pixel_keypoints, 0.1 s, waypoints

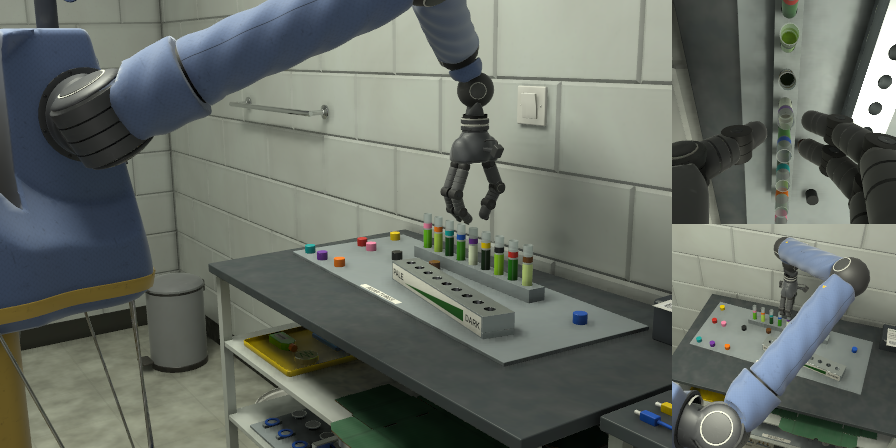R 301 -27 1744, 2 97 22, -90 12 -42, 32, tips 0 -28 176, 15 26 178, -15 26 178. Camera 523, -3 -97 -22

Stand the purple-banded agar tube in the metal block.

R636400501644481500628483501t500500500i500500500m500500500
